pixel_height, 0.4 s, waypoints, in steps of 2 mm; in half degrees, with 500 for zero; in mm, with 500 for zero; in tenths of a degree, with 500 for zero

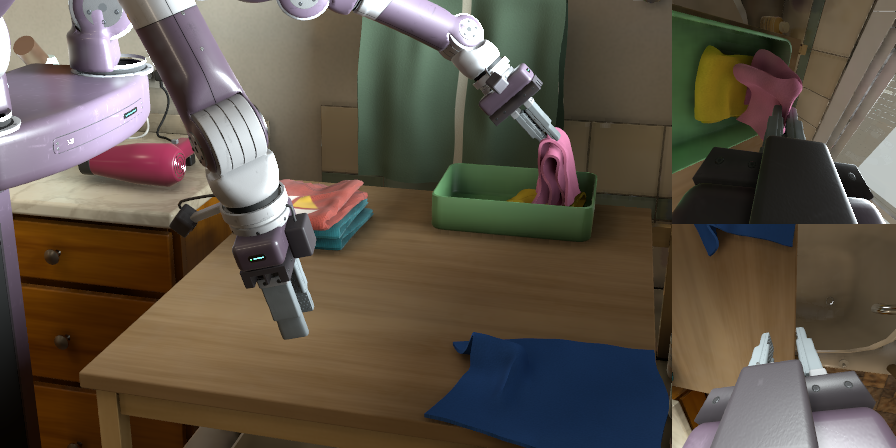R -47 460 973, 27 95 17, -11 20 -97, 35. L 352 431 1591, 67 71 -20, 69 -70 -20, 8. Base. Camera 1383, 0 34 94, 100 1 0

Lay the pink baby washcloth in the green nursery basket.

R295313462500500500500 L483159453510499532496 B500500500
